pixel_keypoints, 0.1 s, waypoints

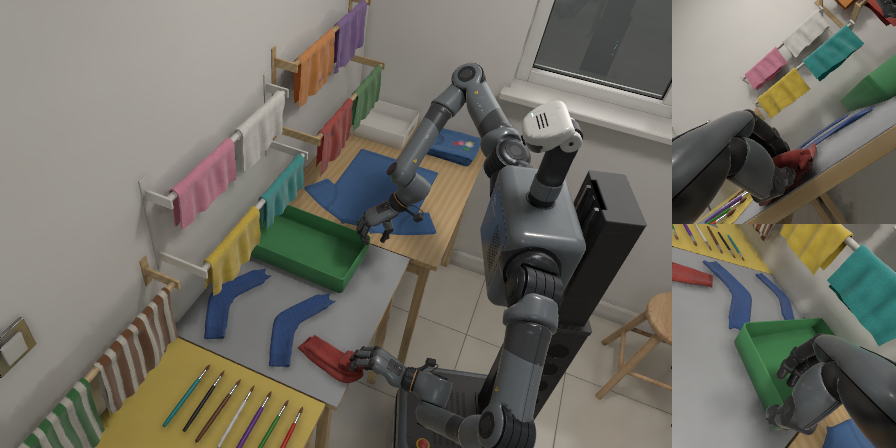R 121 47 1743, -6 72 69, -99 3 -12, 35, tips 17 21 124, 26 72 125, 6 72 125, -15 73 121. L 64 378 1528, -74 22 63, 54 76 37, 4, tips 17 -38 121, 25 -59 124, 6 -59 124, -13 -55 121. Base. Camera 1346, 7 -73 -68

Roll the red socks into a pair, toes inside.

R542479501547520501528521500t500500500i500501500m500500500r500502500 L555695497523706498520700501t504474488i498519492m500510496r500502500 B500500500
